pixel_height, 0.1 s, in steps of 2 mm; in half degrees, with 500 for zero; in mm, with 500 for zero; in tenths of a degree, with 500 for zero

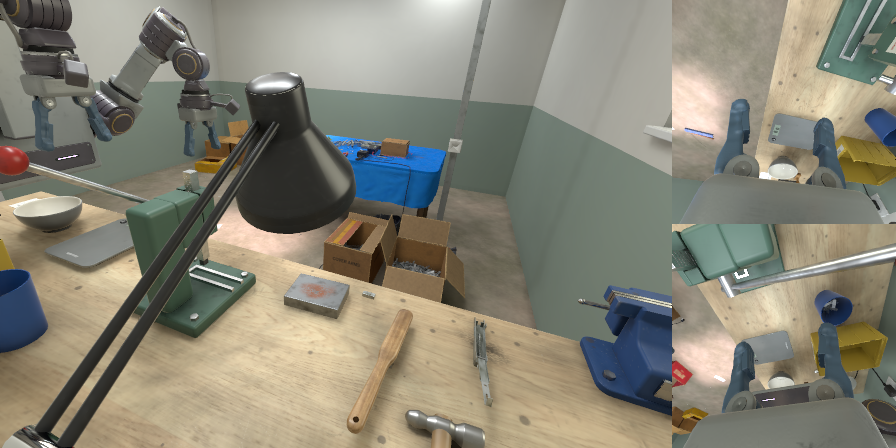R -407 119 510, 0 100 0, -38 0 -93, 72. L -309 184 758, 0 100 0, -38 0 -93, 72. Base. Camera 1356, 2 44 90, 100 -5 0

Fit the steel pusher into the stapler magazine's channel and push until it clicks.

R077128625500500500500 L202146586
